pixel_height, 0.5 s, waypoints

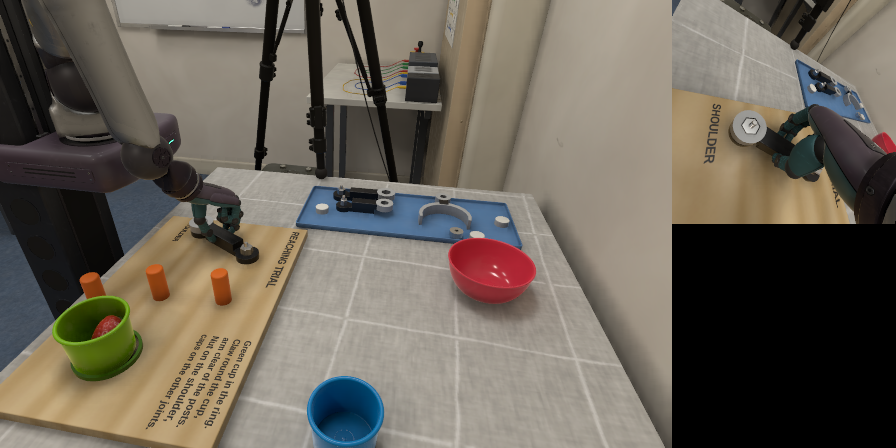R -233 456 707, 2 100 -1, 64 -1 77, 22, tips 15 28 124, 23 65 125, 6 65 125, -10 43 56, -22 41 51. Base. Camera 498, 1 52 85, 100 -1 0

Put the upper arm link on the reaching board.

R219232042500501500512t500494500i500507500m500507501r500500501l501499501 B500500500
